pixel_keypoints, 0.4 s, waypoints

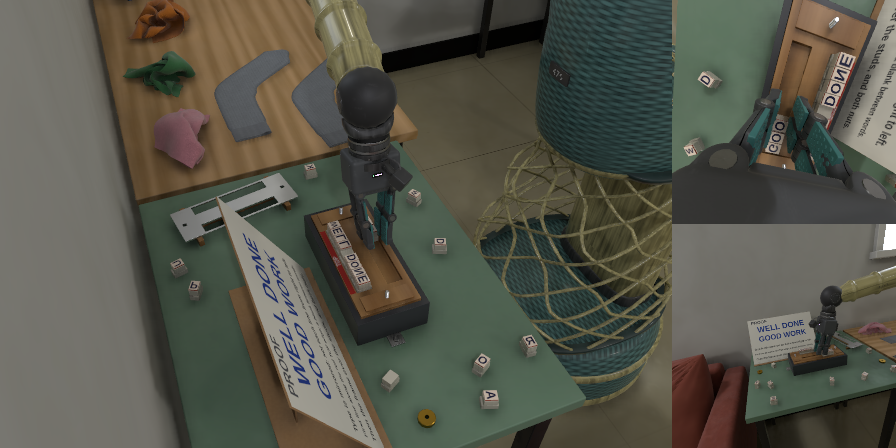R 62 10 1031, 8 83 55, -94 25 -24, 19. Camera 822, -2 -71 -70

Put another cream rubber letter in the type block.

R533412500552502502522514498
